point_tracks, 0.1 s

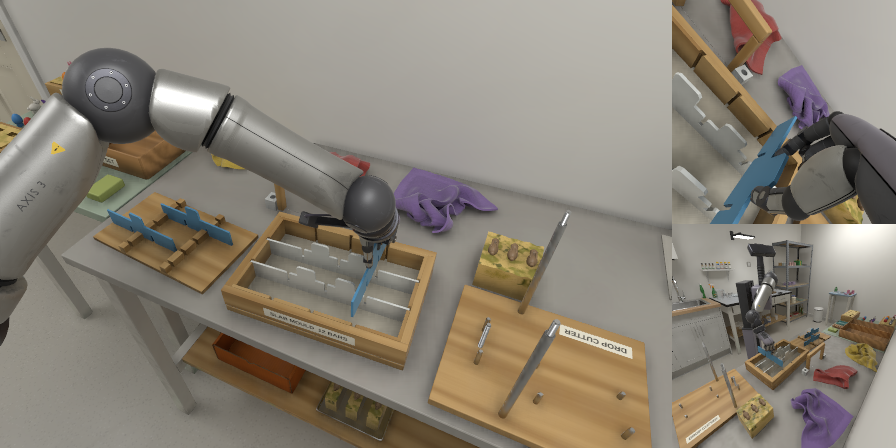R 63 48 705, 0 76 65, 38 -60 70, 20, tips 13 16 105, 13 60 105, 5 38 53, -9 37 47. Base. Camera 651, -2 -73 -68
0: (377.5, 193.9, 0.626)
1: (368.9, 259.3, 0.690)
2: (376.5, 243.8, 0.719)
3: (0.013, 0.016, 0.105)
4: (0.013, 0.060, 0.105)
5: (0.005, 0.038, 0.053)
6: (-0.009, 0.037, 0.047)
base: (0.000, 0.000, 0.000)

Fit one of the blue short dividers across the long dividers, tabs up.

0: (378.1, 200.0, 0.637)
1: (370.4, 261.1, 0.706)
2: (375.0, 251.4, 0.724)
3: (0.013, 0.026, 0.103)
4: (0.014, 0.049, 0.103)
6: (-0.009, 0.037, 0.046)
